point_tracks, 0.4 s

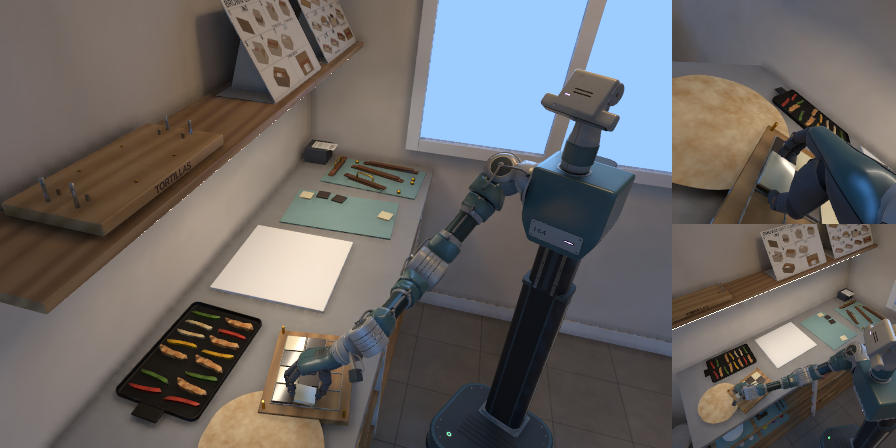R -73 406 1157, -23 86 46, -97 -24 -3, 47, tips 13 16 124, 24 78 125, 6 78 125, -10 43 56, -22 42 51. Base. Camera 1009, 3 -84 -53
0: (315.2, 354.3, 1.102)
1: (318.4, 393.9, 1.158)
2: (291.5, 387.7, 1.156)
3: (0.013, 0.016, 0.124)
4: (0.024, 0.078, 0.125)
5: (0.006, 0.078, 0.125)
6: (-0.010, 0.043, 0.056)
7: (-0.022, 0.042, 0.051)
base: (0.000, 0.000, 0.000)

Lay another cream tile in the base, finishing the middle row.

0: (317.5, 353.7, 1.107)
1: (317.6, 392.6, 1.163)
2: (296.6, 387.6, 1.161)
3: (0.015, 0.029, 0.122)
4: (0.023, 0.071, 0.124)
5: (0.006, 0.072, 0.123)
6: (-0.011, 0.042, 0.056)
